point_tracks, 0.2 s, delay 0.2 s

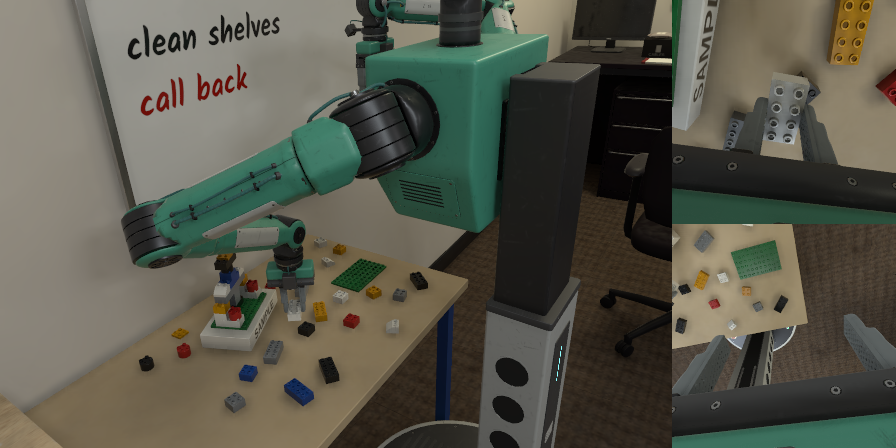R 108 -363 1384, 7 90 43, 62 -38 69, 110. L -103 205 1297, 6 90 43, 100 -6 -3, 31. Base. Camera 817, -6 -90 -43
0: (374.2, 39.1, 1.333)
1: (361.5, 91.5, 1.339)
2: (389.0, 82.0, 1.429)
10: (288.7, 263.6, 1.244)
11: (303.8, 304.8, 1.296)
12: (283.6, 305.8, 1.297)
base: (0.000, 0.000, 0.000)

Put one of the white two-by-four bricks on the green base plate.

0: (374.3, 39.1, 1.333)
1: (361.6, 91.5, 1.339)
2: (389.1, 82.0, 1.429)
10: (314.5, 248.3, 1.314)
11: (321.8, 287.5, 1.369)
12: (314.4, 289.2, 1.364)
